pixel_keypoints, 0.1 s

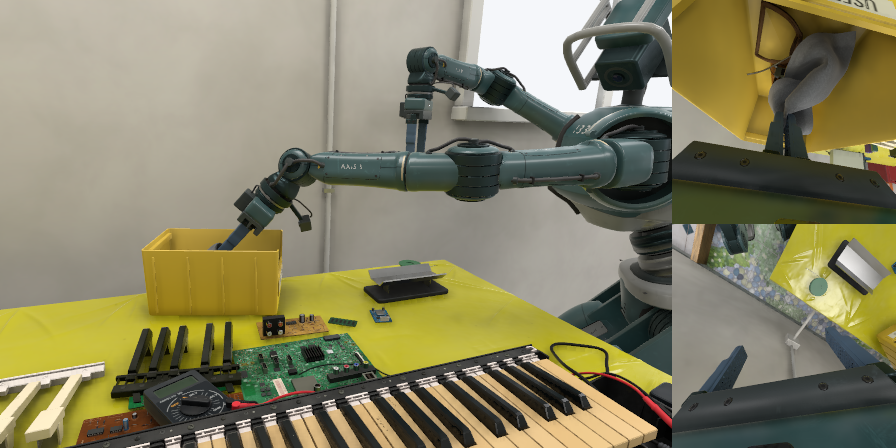R 201 -189 1074, -3 97 24, -39 21 -90, 110. L -209 45 816, -68 71 17, 3 27 -96, 4. Camera 1105, 3 -97 -24

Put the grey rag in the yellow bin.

L431466500387541476394525523
